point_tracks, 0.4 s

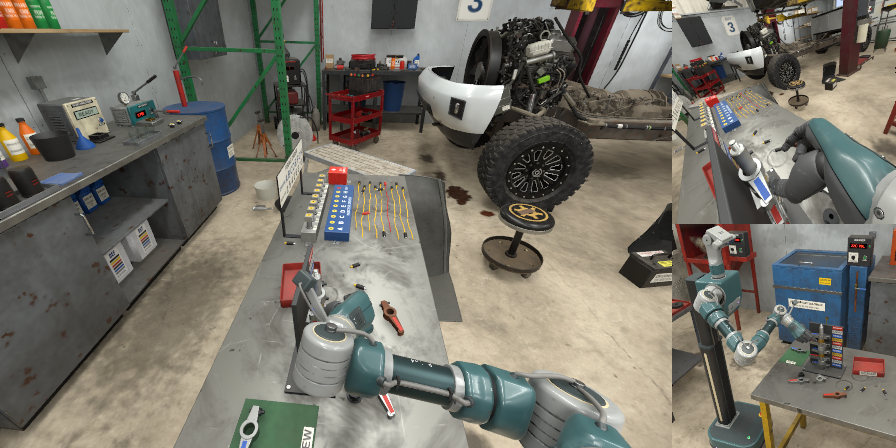R 1 166 612, -35 18 92, 87 -31 39, 26, tips 15 19 124, 15 75 125, 6 43 74, -10 40 66, -22 39 59. Base. Camera 1508, 0 -84 -55
0: (360.0, 307.7, 0.502)
1: (325.5, 307.8, 0.603)
2: (344.7, 298.6, 0.621)
3: (0.015, 0.019, 0.124)
4: (0.015, 0.075, 0.125)
5: (0.006, 0.043, 0.074)
6: (-0.010, 0.040, 0.066)
7: (-0.022, 0.039, 0.059)
base: (0.000, 0.000, 0.000)

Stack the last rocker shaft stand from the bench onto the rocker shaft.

0: (394.8, 314.2, 0.498)
1: (353.3, 313.9, 0.598)
2: (371.5, 304.0, 0.617)
3: (0.015, 0.018, 0.124)
6: (-0.010, 0.040, 0.065)
7: (-0.021, 0.039, 0.059)
